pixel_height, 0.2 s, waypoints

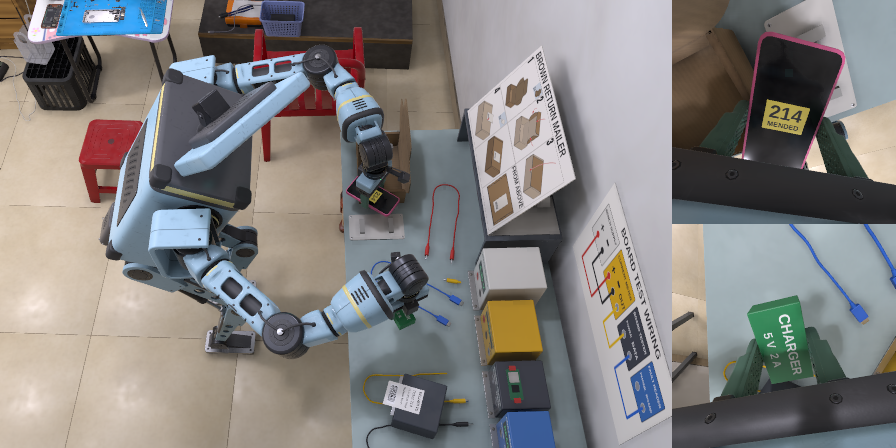R 161 1552 641, 0 100 0, 90 0 44, 44. L 102 1584 1008, 1 100 0, -58 0 -82, 69. Base. Camera 1679, 0 87 50, 100 0 0

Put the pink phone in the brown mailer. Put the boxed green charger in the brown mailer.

R392285129500509500491 L370179100500536500491 B500500500
